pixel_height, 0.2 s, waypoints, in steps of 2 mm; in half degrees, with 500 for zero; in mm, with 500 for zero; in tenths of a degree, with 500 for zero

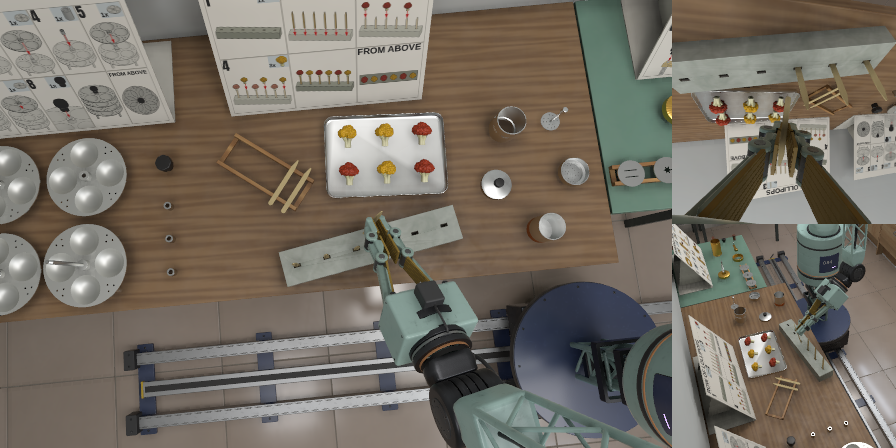R 74 834 99, -31 57 76, -95 -25 -19, 9. Base. Camera 1807, 0 99 13, 100 0 0

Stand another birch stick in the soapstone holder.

R383237482515498490498 B501500500
